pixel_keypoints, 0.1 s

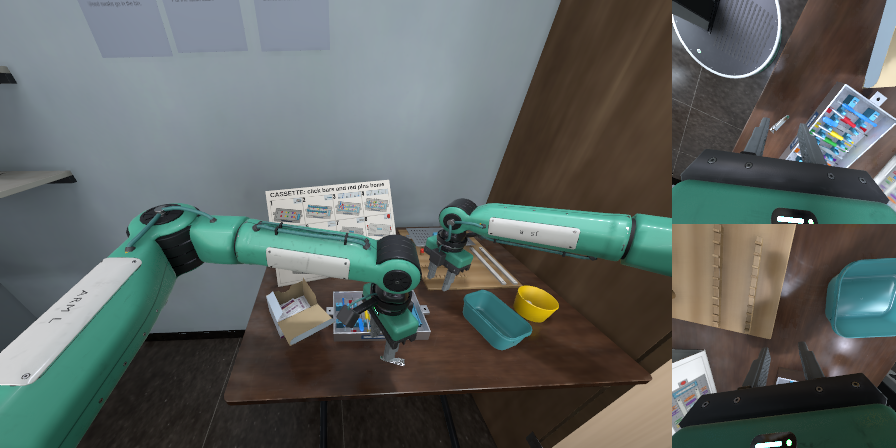R 293 161 641, 0 87 50, 44 45 -78, 42. L 94 242 459, 0 87 50, -37 -46 80, 42. Base. Camera 1298, 0 -86 -50

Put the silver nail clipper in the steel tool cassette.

R621525528605564529617586524 L559623542547659539556702536 B500500500
